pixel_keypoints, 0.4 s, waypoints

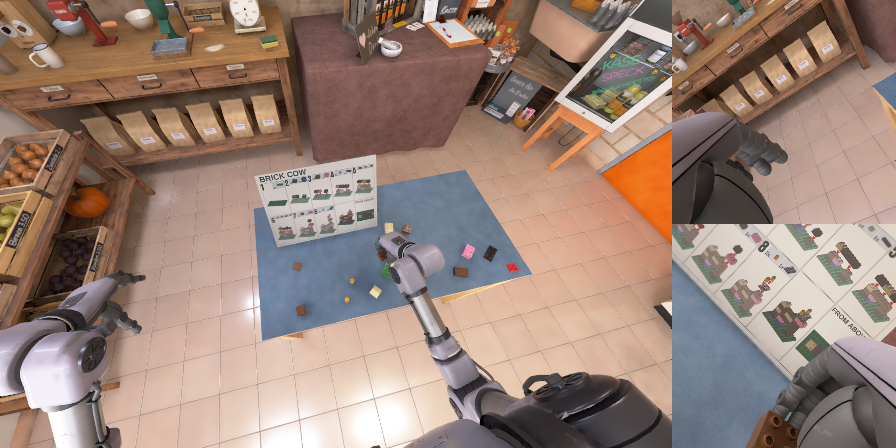R 169 106 788, -1 47 89, -45 -79 41, 25, tips 15 26 124, 22 66 126, 5 66 125, -12 43 56, -28 40 51. L -457 180 510, 0 47 88, 39 81 -43, 96, tips 15 12 123, 26 -105 124, 5 -106 125, -16 -106 122, -40 -102 103. Base. Head -23 62. Camera 842, 0 -47 -88

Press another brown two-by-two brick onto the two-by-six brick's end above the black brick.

R583535457572561465571547460t505532488i498480493m500486494r500500500l500500500 L248600500300654500300581500 B500500500 E501500
